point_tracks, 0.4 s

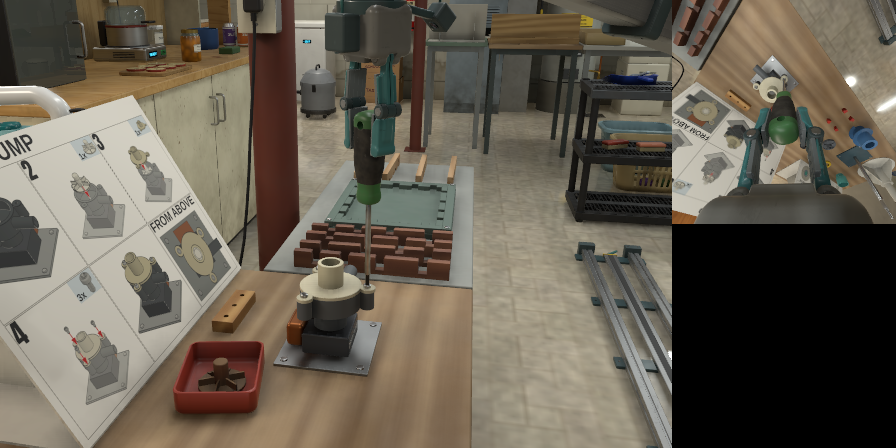R 35 -92 669, 0 94 35, 59 29 -76, 32. Base. Camera 407, 0 -94 -35
0: (370.3, 18.1, 0.627)
1: (353.3, 132.1, 0.689)
2: (384.0, 141.0, 0.649)
base: (0.000, 0.000, 0.000)

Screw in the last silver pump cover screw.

0: (368.9, 22.2, 0.629)
1: (367.9, 138.0, 0.680)
2: (366.2, 142.2, 0.661)
